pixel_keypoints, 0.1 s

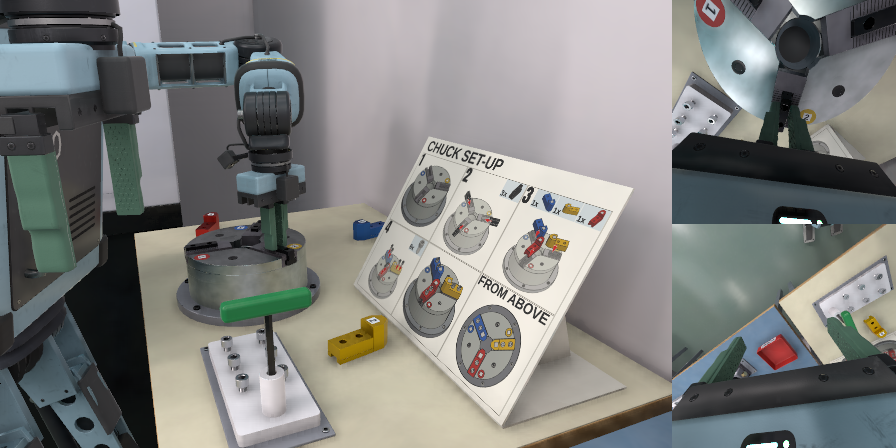R -172 -1 382, 2 95 31, 1 -31 95, 110. L -100 28 886, 2 95 30, 62 -25 74, 13. Base. Camera 413, -2 -95 -31

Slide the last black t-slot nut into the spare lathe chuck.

R234234501 L435418500449517506429529494 B500500500
